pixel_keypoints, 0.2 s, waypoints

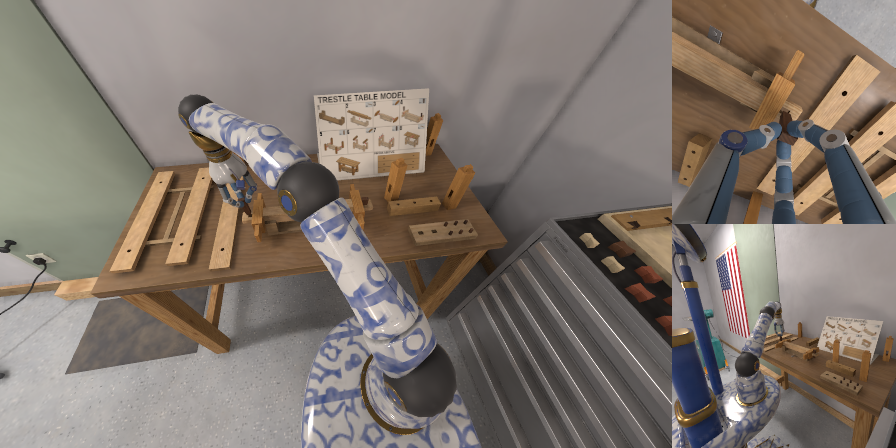R -268 -72 706, 6 62 78, -99 14 -3, 9, tips 0 -12 147, 12 6 148, -11 6 147. Base. Camera 643, 0 -63 -77

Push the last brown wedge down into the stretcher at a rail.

R393413509413462506406464506t500504498i488496494m511496494 B500500500
